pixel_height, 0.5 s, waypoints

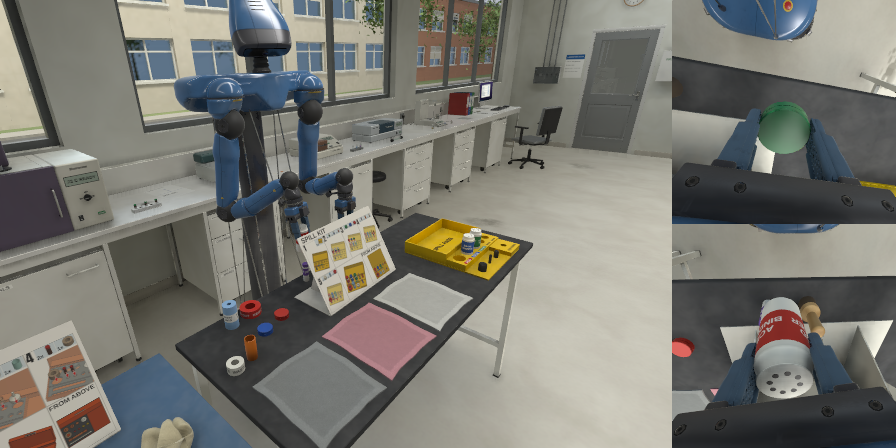R -156 636 1404, 18 98 -11, 53 0 85, 52. L 25 681 1603, 1 100 -1, 67 0 74, 50. Base. Camera 832, -1 39 92, 100 3 0

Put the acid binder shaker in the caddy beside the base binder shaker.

R302233196500500500493 L345223151500500500490 B499632500
